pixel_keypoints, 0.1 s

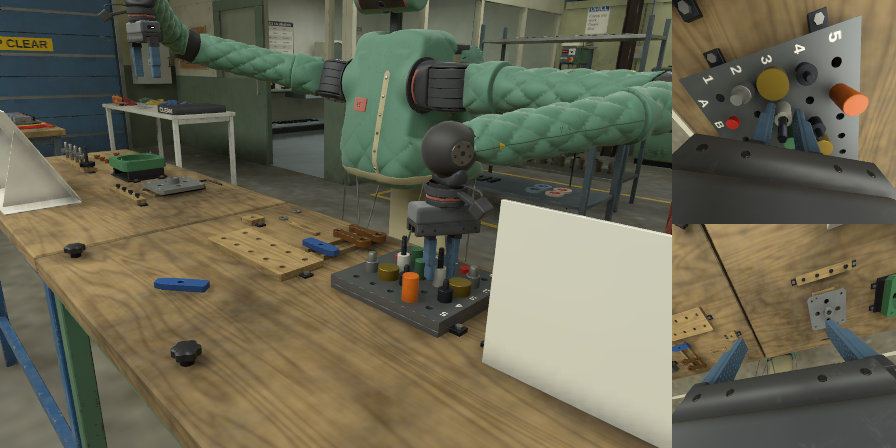R -488 -392 1260, -1 95 31, -64 -24 73, 110. L 176 81 830, -1 95 30, -97 6 -22, 26. Base. Camera 382, 1 -95 -31

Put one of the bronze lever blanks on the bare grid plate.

R307199500321274500303272500 L608455495 B500500500
